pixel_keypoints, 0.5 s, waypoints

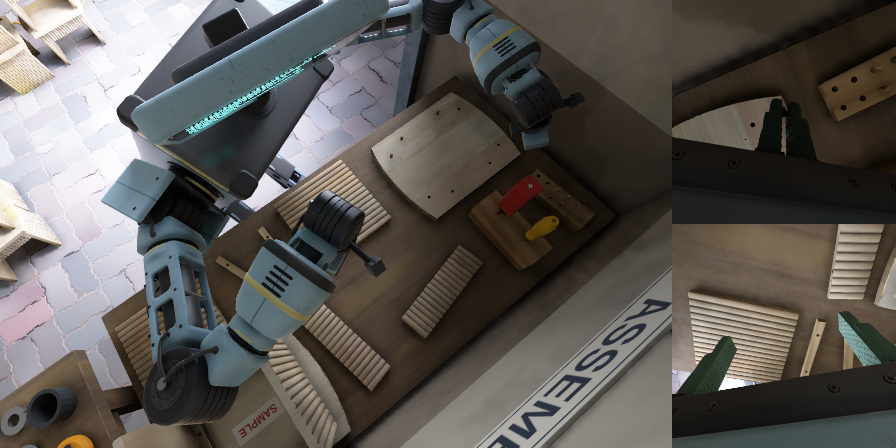R 10 64 700, 6 33 94, -47 84 -27, 110. L 498 -213 866, 46 15 88, 6 98 -20, 6. Base. Camera 880, -6 -33 -94

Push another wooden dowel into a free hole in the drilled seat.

R501519500518505500489586500 L639288585641324582637315581 B500500500
